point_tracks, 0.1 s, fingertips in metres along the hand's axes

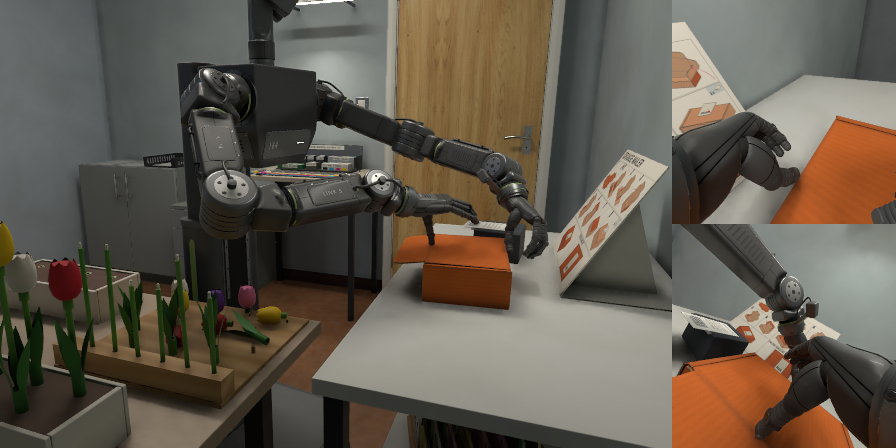R 246 11 1050, 52 75 41, 84 -52 -11, 81, tips 11 -9 104, 18 89 104, 3 89 106, -10 90 102, -24 88 86. L 372 53 996, -33 93 -14, -68 -13 73, 23, tips 12 -22 104, 17 -58 105, 3 -58 105, -10 -58 102, -24 -61 92. Base. Camera 413, 0 -97 -23
0: (424.7, 184.1, 1.001)
1: (429.3, 240.3, 1.055)
2: (470.1, 215.7, 1.044)
3 thumb: (0.011, -0.009, 0.104)
4 index: (0.018, 0.089, 0.104)
5 middle: (0.003, 0.089, 0.106)
6 ring: (-0.010, 0.090, 0.102)
7 little: (-0.024, 0.088, 0.086)
10: (533.6, 194.3, 1.013)
11: (507.8, 247.2, 1.012)
12: (528.0, 250.7, 0.980)
13 thumb: (0.012, -0.022, 0.104)
14 index: (0.017, -0.058, 0.105)
15 middle: (0.003, -0.058, 0.105)
16 ring: (-0.010, -0.058, 0.102)
17 little: (-0.024, -0.061, 0.092)
base: (0.000, 0.000, 0.000)

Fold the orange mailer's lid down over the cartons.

0: (423.7, 184.1, 1.001)
1: (429.7, 239.7, 1.055)
2: (469.0, 215.4, 1.045)
3 thumb: (0.007, -0.001, 0.105)
4 index: (0.018, 0.089, 0.105)
5 middle: (0.004, 0.089, 0.106)
10: (528.1, 187.8, 1.018)
11: (501.6, 240.6, 1.022)
12: (524.2, 244.9, 0.989)
13 thumb: (0.013, -0.018, 0.105)
17 little: (-0.023, -0.061, 0.092)
